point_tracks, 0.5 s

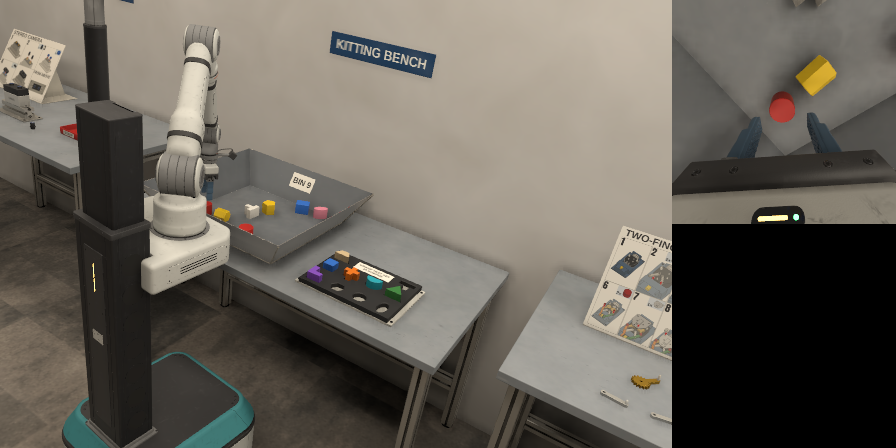R -464 -112 2036, -13 89 43, 44 44 -78, 58. Base. Camera 945, 13 -89 -44
0: (207.0, 160.5, 1.985)
1: (203.1, 187.7, 2.067)
2: (208.8, 196.3, 2.006)
base: (0.000, 0.000, 0.000)

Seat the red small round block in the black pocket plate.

0: (207.0, 163.0, 1.989)
1: (202.9, 189.9, 2.072)
2: (208.8, 198.7, 2.011)
